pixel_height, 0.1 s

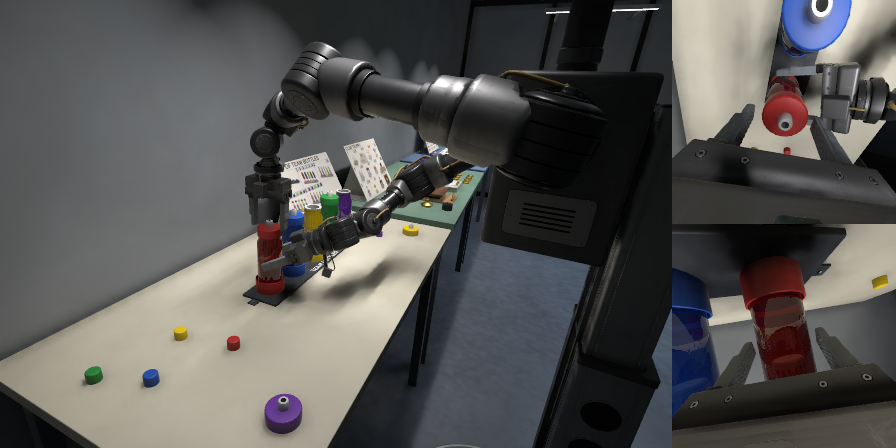R -155 440 908, -90 43 10, -11 0 -99, 84. L -159 337 909, 0 100 0, 91 0 -42, 78. Base. Camera 537, 2 34 94, 100 -4 0

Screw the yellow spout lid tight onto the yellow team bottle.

R287252117502499499500 L273209231506472504500 B500500500
